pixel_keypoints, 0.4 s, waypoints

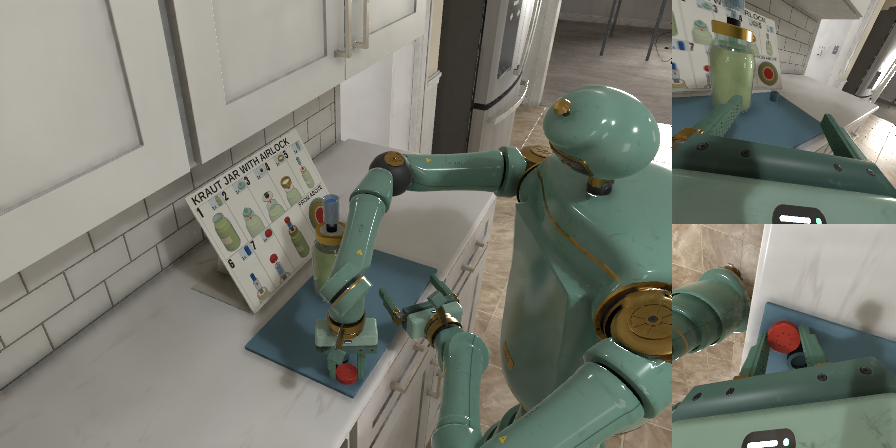R 20 286 1008, 2 83 55, -100 2 0, 42. L 156 134 1101, -35 -51 78, 94 -20 29, 110. Base. Camera 1730, -2 -84 -55

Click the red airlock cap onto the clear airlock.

R509634487522703488497704488 L600649500
